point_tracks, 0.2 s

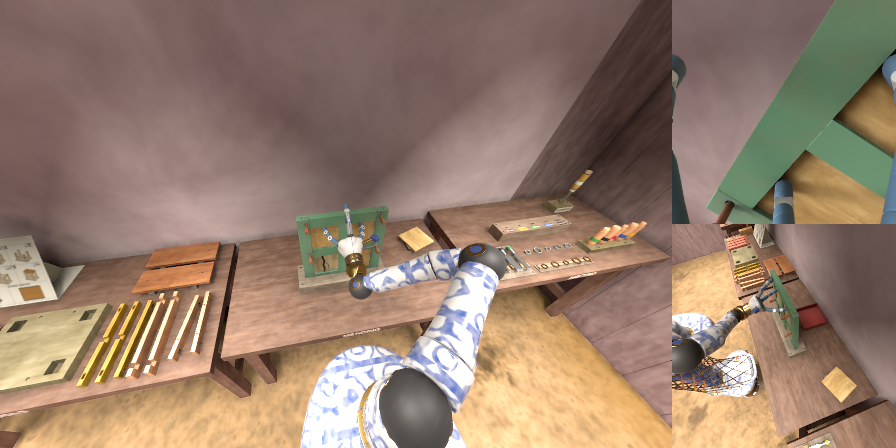R 31 -11 827, -18 -81 56, -3 58 82, 142, tips 0 -82 147, 71 41 146, -72 41 146. Base. Head -10 43. Camera 942, 0 -73 -68
0: (350.4, 248.5, 0.760)
1: (344.9, 206.2, 0.761)
2: (342.1, 232.1, 0.893)
3: (0.000, -0.082, 0.147)
4: (0.071, 0.041, 0.146)
5: (-0.072, 0.041, 0.146)
base: (0.000, 0.000, 0.000)
head: (-0.178, 0.750)

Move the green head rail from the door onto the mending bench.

0: (350.1, 246.1, 0.756)
1: (344.8, 203.5, 0.756)
2: (341.7, 229.6, 0.889)
3: (0.000, -0.081, 0.146)
